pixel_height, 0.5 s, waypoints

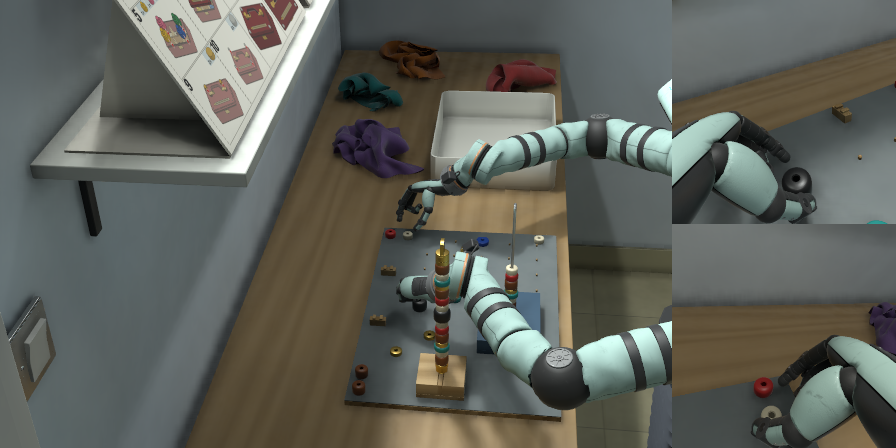R 93 1123 1755, -45 82 -36, -63 0 78, 24, tips 13 14 104, 13 64 105, 5 37 62. L 96 1135 1505, 11 82 56, 98 0 -19, 24, tips 13 -14 105, 13 -64 105, 5 -37 62. Base. Camera 1176, -3 54 84, 100 5 0

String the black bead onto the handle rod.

R408220053t500500500i500500500m500500500 L418302028500500500489t500493500i500509500m500500499 B500500500
